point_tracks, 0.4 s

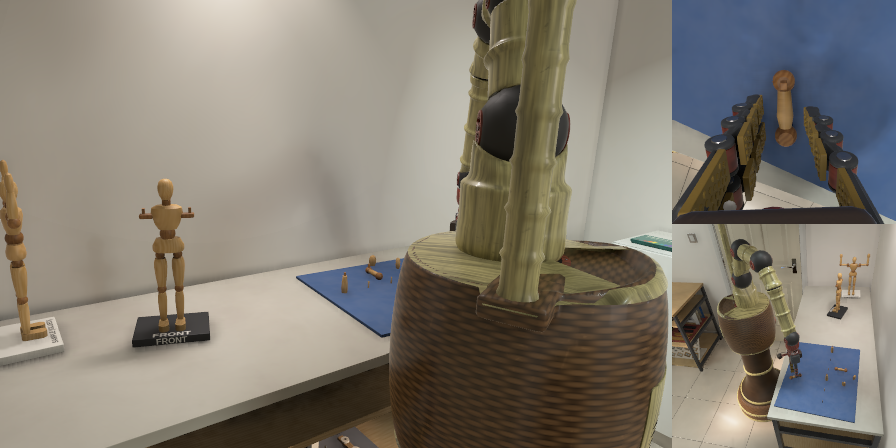R 342 157 1349, -3 97 24, 47 -19 86, 36. Base. Camera 1341, 3 -97 -24
0: (466.9, 238.3, 1.321)
1: (460.1, 284.6, 1.325)
2: (465.4, 278.5, 1.373)
base: (0.000, 0.000, 0.000)

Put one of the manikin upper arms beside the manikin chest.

0: (466.1, 247.4, 1.327)
1: (461.0, 291.3, 1.347)
2: (462.9, 289.0, 1.364)
